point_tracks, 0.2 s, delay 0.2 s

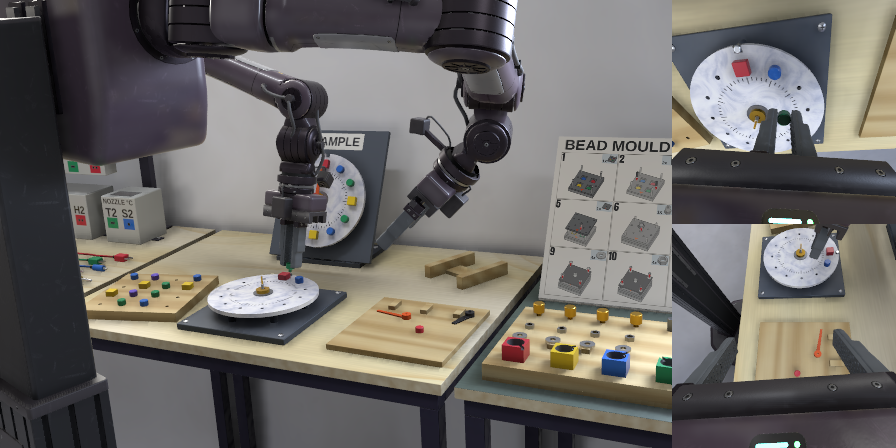R 99 8 1349, -59 66 47, 40 -28 88, 110. L -80 64 1539, -8 99 12, 77 14 -63, 14. Base. Camera 571, -7 -96 -27
0: (447.9, 176.0, 1.292)
1: (383.7, 240.5, 1.292)
2: (411.2, 217.1, 1.406)
10: (295.1, 192.1, 1.525)
11: (297.3, 260.5, 1.528)
12: (283.1, 257.4, 1.550)
base: (0.000, 0.000, 0.000)

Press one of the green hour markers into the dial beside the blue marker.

0: (447.7, 175.8, 1.292)
1: (383.6, 240.4, 1.292)
2: (411.1, 217.0, 1.406)
10: (309.7, 205.6, 1.531)
11: (308.4, 273.1, 1.538)
12: (300.3, 271.1, 1.552)
